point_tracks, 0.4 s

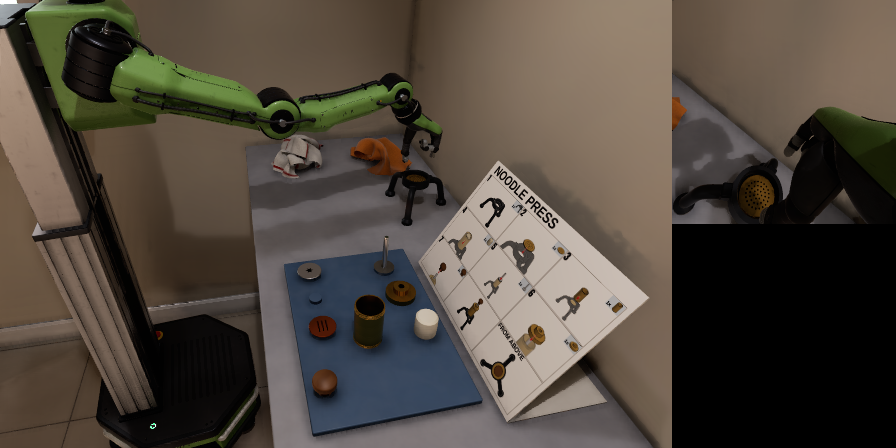R 225 -185 1185, -3 79 61, 94 -20 29, 44, tips 15 6 124, 15 87 126, 6 43 74, -10 40 66. Base. Camera 701, 0 -81 -58
0: (425.2, 112.1, 1.112)
1: (408.0, 156.1, 1.176)
2: (429.0, 152.5, 1.195)
3: (0.015, 0.006, 0.124)
4: (0.015, 0.087, 0.126)
5: (0.006, 0.043, 0.074)
6: (-0.010, 0.040, 0.066)
base: (0.000, 0.000, 0.000)

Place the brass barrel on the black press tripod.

0: (425.2, 106.1, 1.109)
1: (409.3, 151.7, 1.168)
2: (429.6, 147.5, 1.189)
5: (0.006, 0.044, 0.073)
